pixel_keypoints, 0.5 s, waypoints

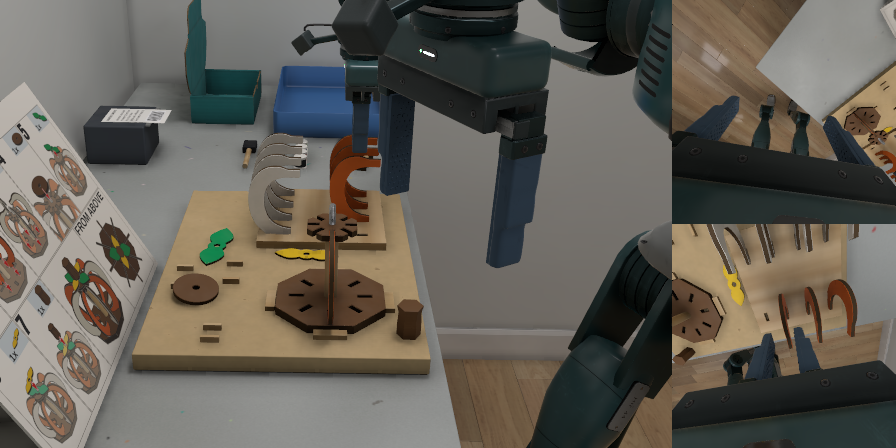R 34 -120 1143, -3 90 43, 0 -43 90, 26. L 73 -11 534, -2 90 44, -50 -39 77, 110. Base. Camera 563, 2 -90 -44

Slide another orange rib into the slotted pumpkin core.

R525282514523411515521394514 L624205500 B500500500
